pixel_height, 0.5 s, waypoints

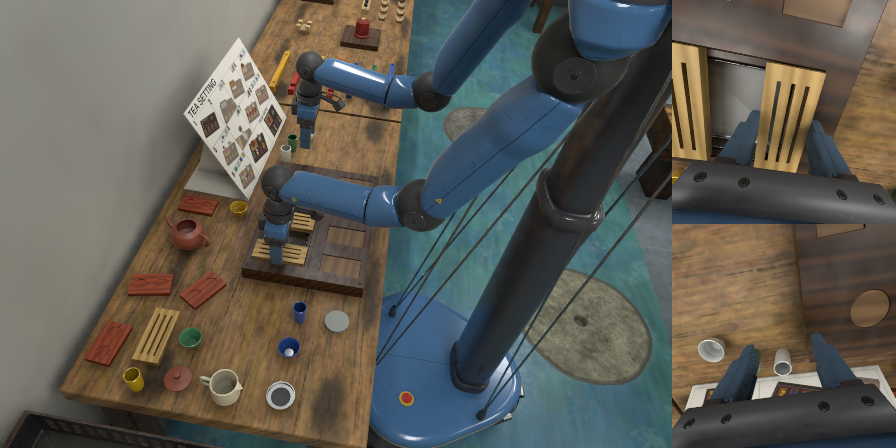R -17 868 1149, 0 100 0, -14 0 -99, 64. L -69 931 770, 0 100 -1, -15 -1 -99, 55. Base. Camera 985, 6 73 68, 100 -8 0

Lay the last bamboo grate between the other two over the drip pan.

R307136117 L279248057500500500515
